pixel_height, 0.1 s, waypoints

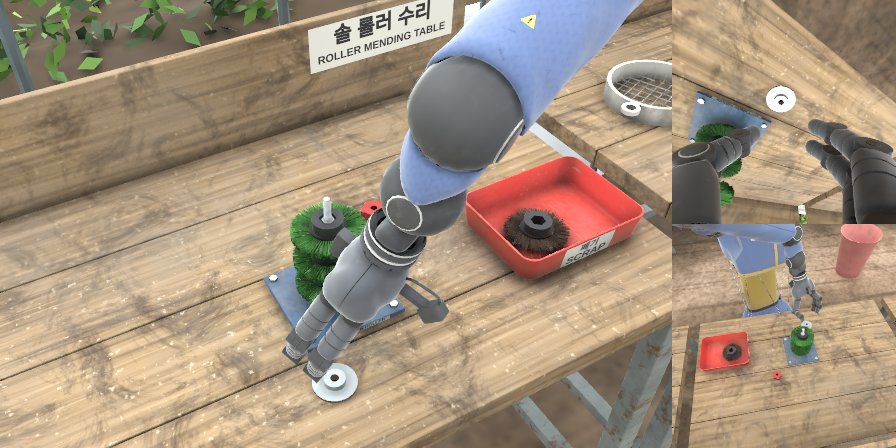R -29 643 528, -35 92 16, -57 -7 -82, 60, tips 0 -42 177, 15 40 178, -15 40 179. Base. Camera 746, -3 67 74, 100 4 0

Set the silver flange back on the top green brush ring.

R332341085500500500499t500500500i500500500m500500500 B500500500
